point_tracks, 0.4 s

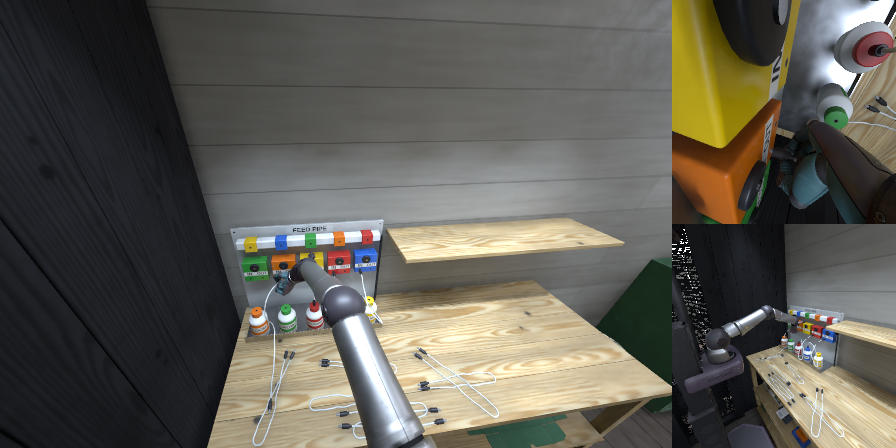R -274 247 991, -92 -4 38, 16 86 48, 0, tips 17 43 105, 19 51 108, 6 45 62, -10 43 56, -22 42 51. Base. Camera 929, 0 -88 -47
0: (296.3, 282.7, 0.945)
1: (272.3, 277.2, 0.986)
2: (273.7, 280.5, 0.995)
3: (0.017, 0.043, 0.105)
4: (0.019, 0.051, 0.108)
5: (0.006, 0.045, 0.062)
6: (-0.010, 0.043, 0.056)
7: (-0.022, 0.042, 0.051)
base: (0.000, 0.000, 0.000)

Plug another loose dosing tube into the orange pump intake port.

0: (296.9, 282.5, 0.943)
1: (272.7, 276.6, 0.982)
2: (274.4, 280.9, 0.995)
3: (0.018, 0.032, 0.106)
4: (0.018, 0.062, 0.108)
5: (0.006, 0.044, 0.072)
6: (-0.010, 0.041, 0.062)
7: (-0.021, 0.039, 0.056)
